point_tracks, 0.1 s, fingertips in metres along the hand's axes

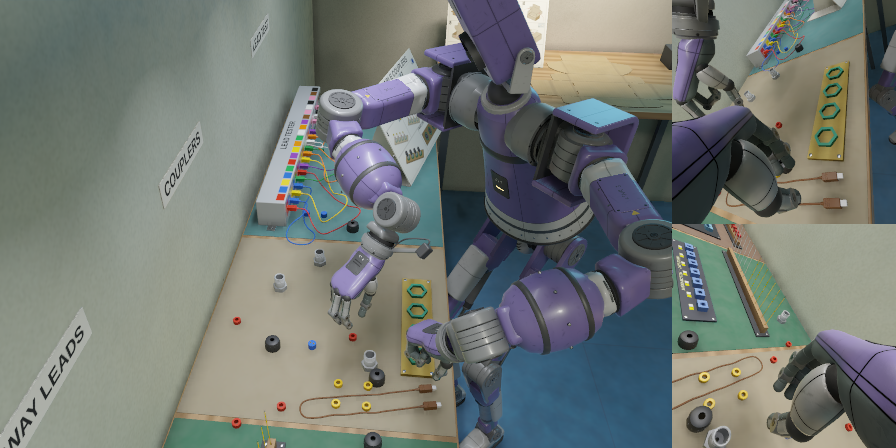R 36 179 1120, -2 80 60, -79 36 -49, 23, tips 15 28 124, 23 66 126, 7 66 125, -10 40 66. L 171 259 1043, 0 79 61, 52 52 -68, 23, tips 15 -28 125, 24 -65 126, 6 -66 126, -10 -40 66. Base. Camera 966, -1 -80 -60
0: (355.6, 269.0, 1.047)
1: (361.8, 310.3, 1.130)
2: (344.6, 320.0, 1.109)
3 thumb: (0.015, 0.028, 0.124)
4 index: (0.023, 0.066, 0.126)
5 middle: (0.007, 0.066, 0.125)
6 ring: (-0.010, 0.040, 0.066)
10: (436.2, 319.9, 0.970)
11: (436.7, 373.7, 1.029)
12: (421.9, 357.4, 1.058)
13 thumb: (0.015, -0.028, 0.125)
14 index: (0.024, -0.065, 0.126)
15 middle: (0.006, -0.066, 0.126)
16 ring: (-0.010, -0.040, 0.066)
base: (0.000, 0.000, 0.000)

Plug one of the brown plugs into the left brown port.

0: (355.5, 269.1, 1.047)
1: (361.8, 310.3, 1.130)
2: (344.5, 320.0, 1.109)
5 middle: (0.007, 0.065, 0.125)
6 ring: (-0.010, 0.041, 0.066)
10: (436.7, 330.8, 0.987)
11: (434.9, 384.0, 1.045)
12: (425.1, 365.9, 1.077)
14 index: (0.024, -0.065, 0.125)
16 ring: (-0.010, -0.040, 0.065)
